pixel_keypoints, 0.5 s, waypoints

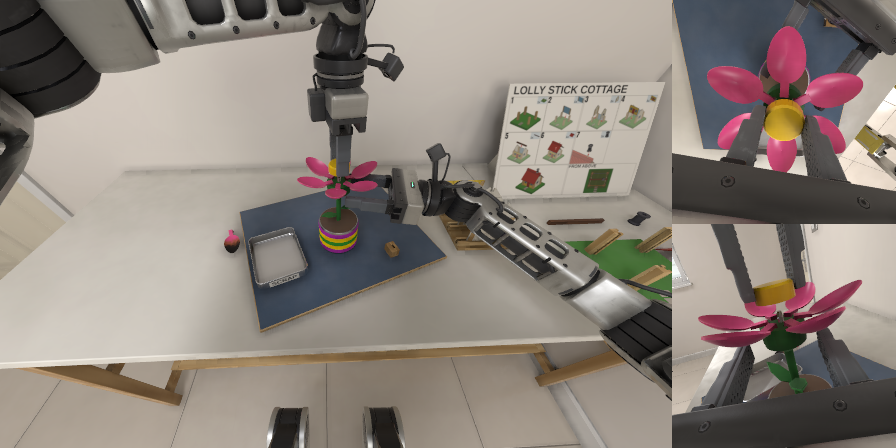R 33 -65 430, -99 -11 6, 12 -71 70, 62. L 6 -108 392, 0 70 71, 22 69 -68, 36. Base. Head 0 45. Camera 420, 0 -70 -71

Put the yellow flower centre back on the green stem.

R563456506498466507503429506 L503295512505421519500401501 B500500500
